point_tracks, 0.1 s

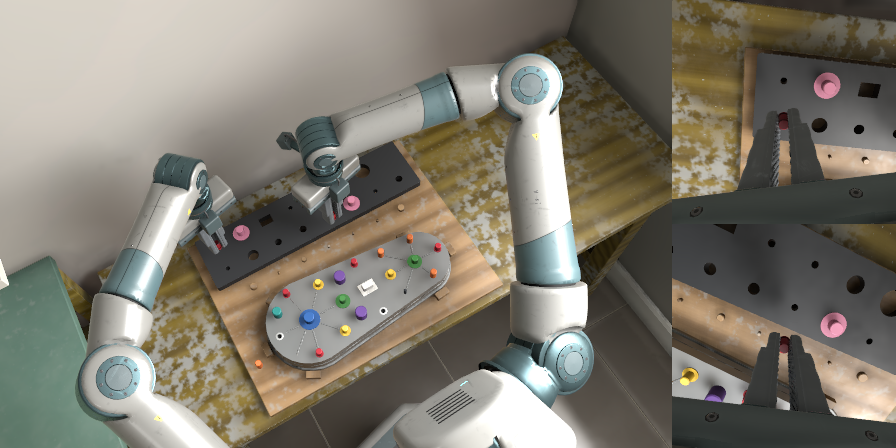R -8 -20 1351, 7 44 90, 71 -66 26, 10. L -235 38 1338, 7 44 90, 72 -64 26, 10. Base. Camera 1292, -8 -44 -89
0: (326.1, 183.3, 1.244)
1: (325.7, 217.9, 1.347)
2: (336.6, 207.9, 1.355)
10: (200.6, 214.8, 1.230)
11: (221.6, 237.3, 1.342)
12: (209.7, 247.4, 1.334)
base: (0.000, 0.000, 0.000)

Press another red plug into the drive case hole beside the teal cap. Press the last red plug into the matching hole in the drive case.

0: (340.9, 205.8, 1.200)
1: (341.8, 238.4, 1.305)
2: (348.9, 231.3, 1.310)
10: (215.9, 236.1, 1.185)
11: (234.7, 259.5, 1.295)
12: (226.5, 266.6, 1.289)
